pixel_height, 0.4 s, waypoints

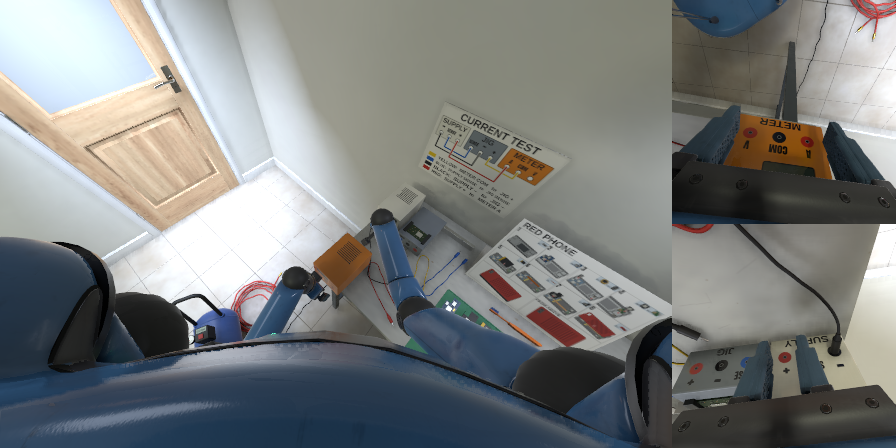R 206 837 468, 23 93 28, -74 -1 67, 28. L -73 842 241, 19 97 18, -70 0 71, 94. Base. Camera 906, 0 85 53, 100 0 0

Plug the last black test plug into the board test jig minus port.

R404259067500485499500 L316286064 B500500500
